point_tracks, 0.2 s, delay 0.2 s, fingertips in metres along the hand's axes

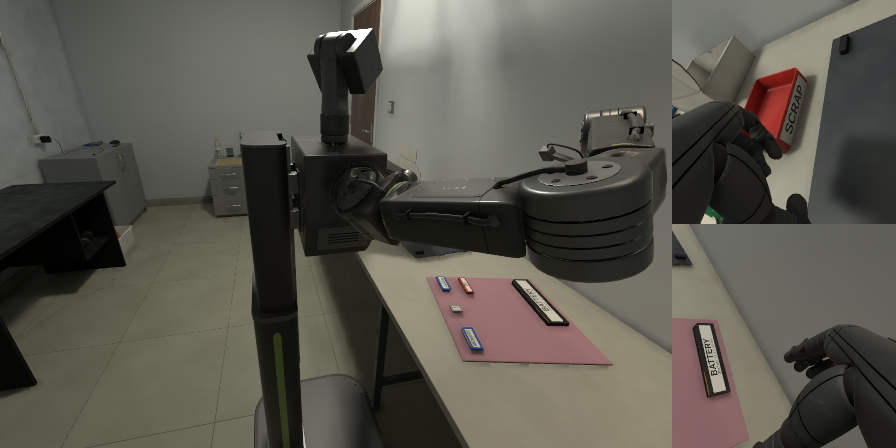R 482 -8 599, -1 91 41, 78 -25 58, 81, tips 13 -10 103, 18 89 104, 3 90 105, -11 90 102, -24 88 86. L 325 -28 1288, -1 91 41, -56 33 -76, 20, tips 13 -15 93, 14 -60 90, 5 -36 62, -9 -34 55, -18 -33 49. Base. Camera 572, 1 -91 -41
0: (603.3, 157.7, 0.550)
1: (572.1, 225.4, 0.570)
2: (588.3, 213.0, 0.628)
3 thumb: (0.013, -0.010, 0.103)
4 index: (0.018, 0.089, 0.104)
5 middle: (0.003, 0.090, 0.105)
6 ring: (-0.011, 0.090, 0.102)
7 little: (-0.024, 0.088, 0.086)
10: (415.6, 189.1, 1.239)
11: (410.3, 217.8, 1.273)
12: (413.8, 214.8, 1.303)
13 thumb: (0.013, -0.015, 0.093)
14 index: (0.014, -0.060, 0.090)
15 middle: (0.005, -0.036, 0.062)
16 ring: (-0.009, -0.034, 0.055)
17 little: (-0.018, -0.033, 0.049)
base: (0.000, 0.000, 0.000)

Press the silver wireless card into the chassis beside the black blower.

0: (603.5, 157.6, 0.549)
1: (572.3, 225.3, 0.569)
2: (588.5, 212.9, 0.627)
10: (431.0, 200.8, 1.112)
11: (422.8, 232.0, 1.149)
12: (430.0, 229.0, 1.174)
13 thumb: (0.013, -0.014, 0.090)
14 index: (0.013, -0.065, 0.091)
15 middle: (0.005, -0.036, 0.063)
16 ring: (-0.008, -0.034, 0.055)
17 little: (-0.017, -0.033, 0.050)
